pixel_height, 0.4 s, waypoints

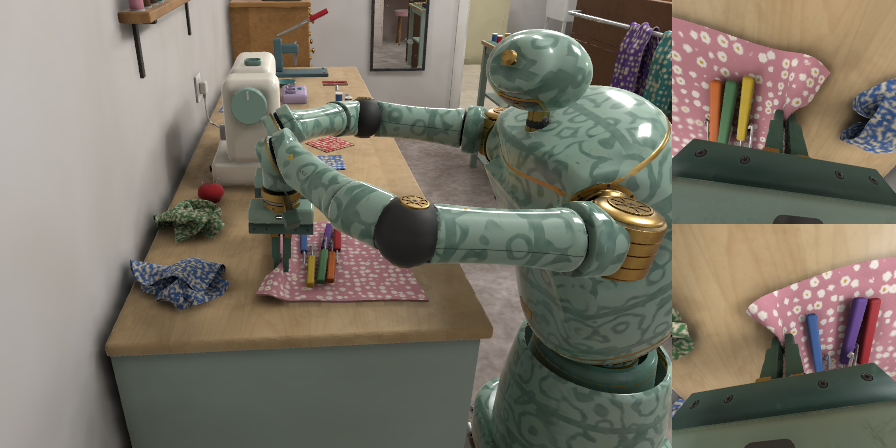R -109 522 1010, -5 100 0, 100 5 5, 5. L -99 521 859, -5 100 0, -100 -5 -4, 5. Base. Camera 686, 0 46 89, 100 0 0

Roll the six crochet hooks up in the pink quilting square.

R293214191498500529499 L293251191498500528501 B500500500
